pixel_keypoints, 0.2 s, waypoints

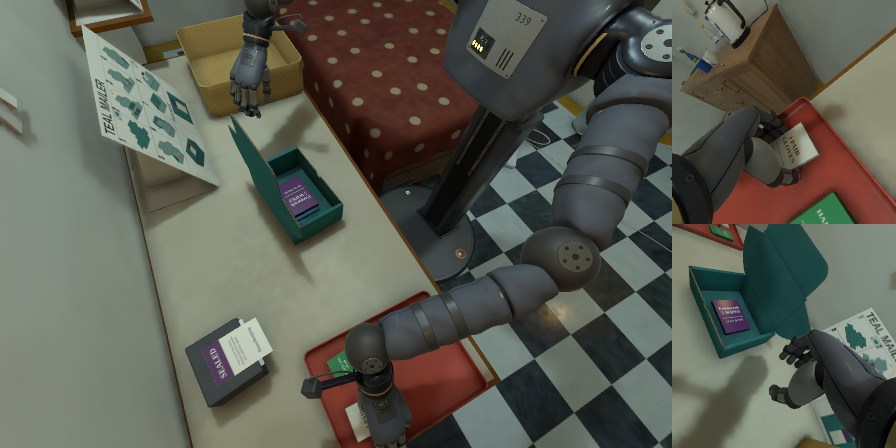R -193 -307 784, -3 48 88, -35 82 -46, 44, tips 15 18 124, 21 76 125, 4 76 125, -13 77 121, -27 78 110. L 70 376 590, -3 49 87, -38 -81 44, 60, tips 15 -7 124, 21 -82 126, 4 -81 125, -13 -80 122, -28 -67 109. Camera 1513, 3 -48 -88

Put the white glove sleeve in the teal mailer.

R415258500431310502418336498t500500500m500500500r500500500l500500500 L543792509527758502542811515t501489500i500504500m500502500r500500500l500488500
